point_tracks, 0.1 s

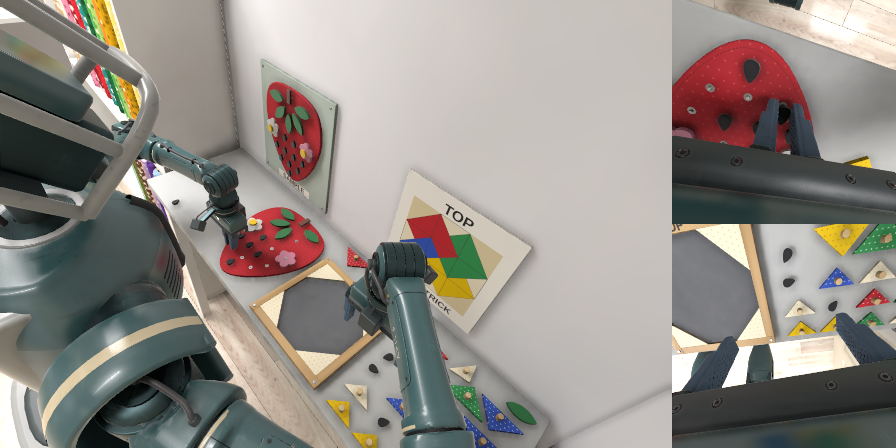R 68 203 624, -9 70 70, 72 54 -45, 110. L -280 48 922, -10 70 71, -70 -55 45, 14. Base. Camera 742, 9 -71 -70
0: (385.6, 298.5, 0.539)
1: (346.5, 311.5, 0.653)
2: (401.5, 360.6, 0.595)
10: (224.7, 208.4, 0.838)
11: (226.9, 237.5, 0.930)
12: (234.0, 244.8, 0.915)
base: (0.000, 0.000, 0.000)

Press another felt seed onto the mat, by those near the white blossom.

0: (385.6, 298.7, 0.539)
1: (346.5, 311.6, 0.652)
2: (401.5, 360.8, 0.595)
10: (225.3, 212.3, 0.847)
11: (228.4, 241.7, 0.937)
12: (233.6, 247.0, 0.926)
